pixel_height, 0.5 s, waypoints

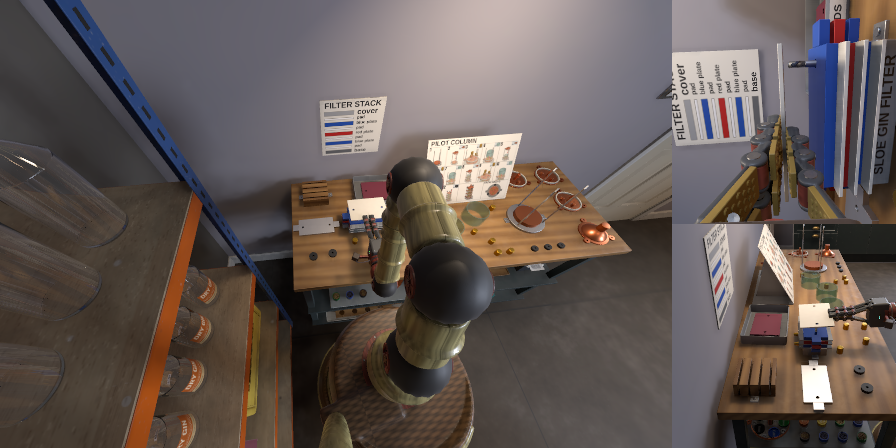R 131 805 556, -11 7 99, 1 100 -7, 3. Base. Camera 927, 0 83 56, 100 0 0

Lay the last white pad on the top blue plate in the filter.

R367219122499500500497 B500500500
